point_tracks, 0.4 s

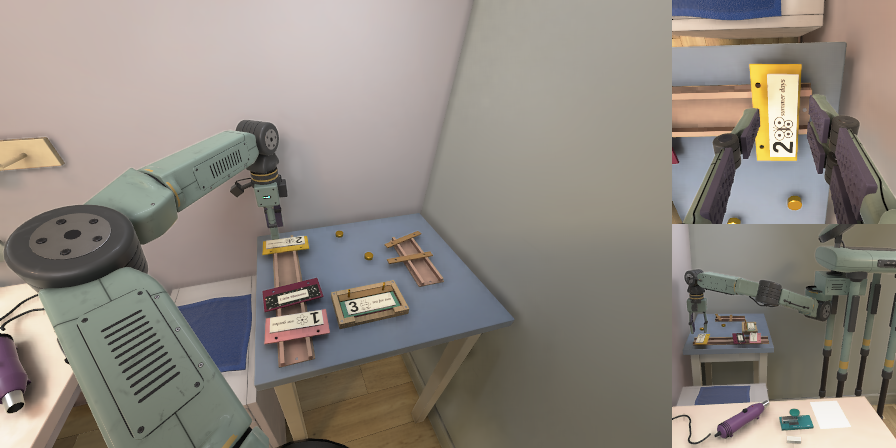R -169 9 684, 0 80 60, -20 -58 79, 44. Base. Camera 498, 0 -80 -60
0: (266.4, 187.8, 0.613)
1: (273.8, 233.5, 0.659)
2: (273.7, 219.6, 0.710)
base: (0.000, 0.000, 0.000)

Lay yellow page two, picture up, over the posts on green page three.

0: (273.8, 193.7, 0.626)
1: (280.5, 238.1, 0.672)
2: (279.9, 224.1, 0.723)
